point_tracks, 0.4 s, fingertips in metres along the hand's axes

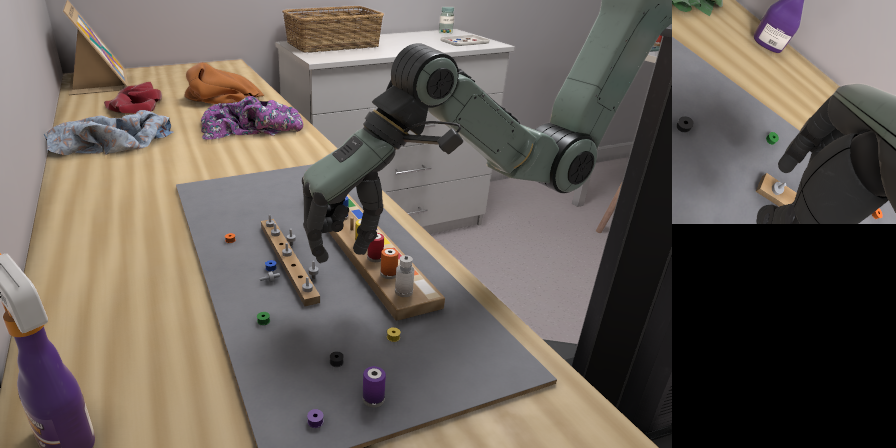R 7 33 782, -1 87 48, -93 17 -32, 22, tips 20 27 149, 20 85 150, 8 53 89, -14 49 80. Camera 512, 0 -88 -48
0: (341.3, 168.7, 0.724)
1: (353.9, 243.7, 0.789)
2: (326.2, 249.0, 0.775)
3 thumb: (0.020, 0.027, 0.149)
4 index: (0.020, 0.085, 0.150)
5 middle: (0.008, 0.053, 0.089)
6 ring: (-0.014, 0.049, 0.080)

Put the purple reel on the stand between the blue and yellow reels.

0: (350.2, 214.0, 0.640)
1: (362.9, 294.1, 0.704)
2: (332.0, 300.9, 0.691)
5 middle: (0.008, 0.053, 0.090)
6 ring: (-0.014, 0.049, 0.079)
